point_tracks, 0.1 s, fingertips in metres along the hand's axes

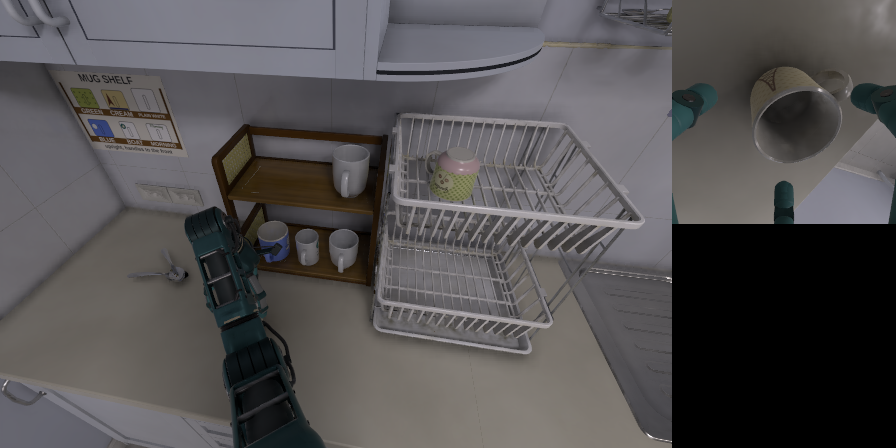R -218 180 724, 1 89 46, -15 46 -88, 114, tips 0 -65 153, 56 32 153, -57 33 153. Base. Head -1 41. Camera 725, 0 -75 -66
0: (234.7, 256.5, 0.669)
1: (253.9, 281.1, 0.783)
2: (230.5, 319.4, 0.666)
3 thumb: (0.000, -0.065, 0.153)
4 index: (0.056, 0.032, 0.153)
5 middle: (-0.057, 0.033, 0.153)
base: (0.000, 0.000, 0.000)
head: (-0.023, 0.722)

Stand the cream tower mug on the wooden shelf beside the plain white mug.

0: (240.5, 265.8, 0.641)
1: (254.4, 280.2, 0.767)
2: (235.0, 326.5, 0.661)
